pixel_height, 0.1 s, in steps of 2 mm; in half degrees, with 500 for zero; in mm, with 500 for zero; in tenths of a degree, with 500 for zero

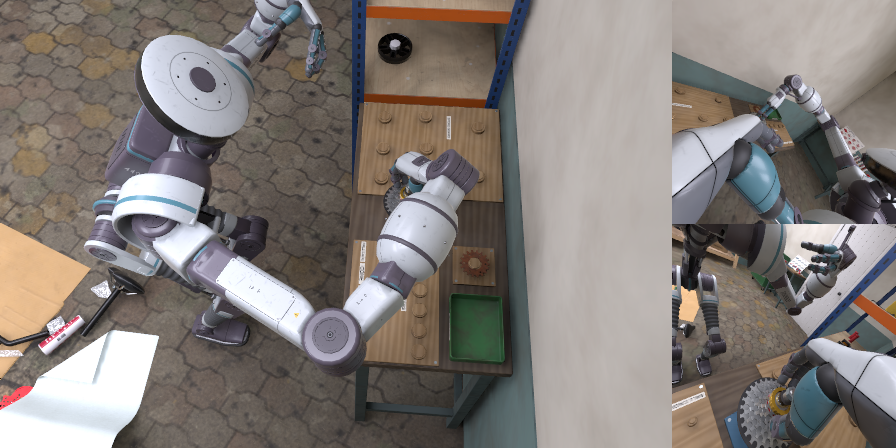R 156 1385 846, 0 100 0, -48 0 88, 50, tips 21 23 153, 34 93 155, 9 93 154. L -149 1190 1128, -52 32 -80, -86 -20 48, 119, tips 21 14 152, 30 -130 154, 6 -130 154. Base. Camera 2341, -2 88 48, 100 2 0

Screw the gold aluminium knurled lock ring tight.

R408190478500500500497t501503501i500496500m500497501 L285053575t500500500i500500500m500500500 B500500500
